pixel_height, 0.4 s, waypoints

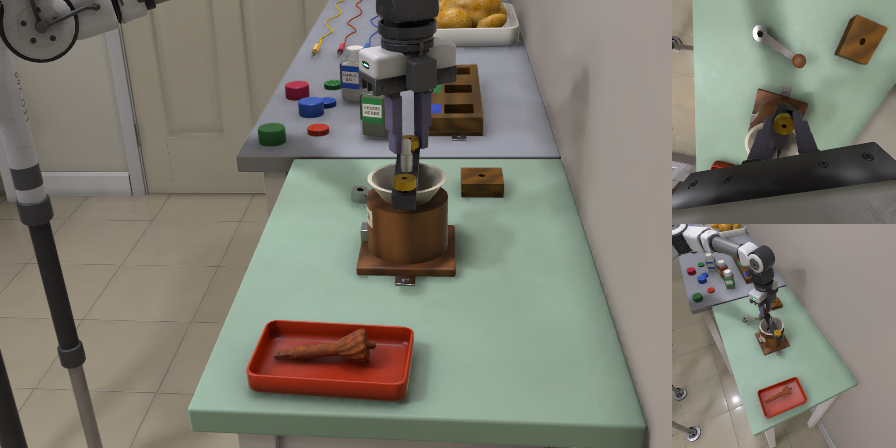R 74 382 1000, 0 100 0, 91 0 40, 26. Camera 512, -2 44 90, 100 5 0

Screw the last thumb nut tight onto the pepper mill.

R408140129500604500476
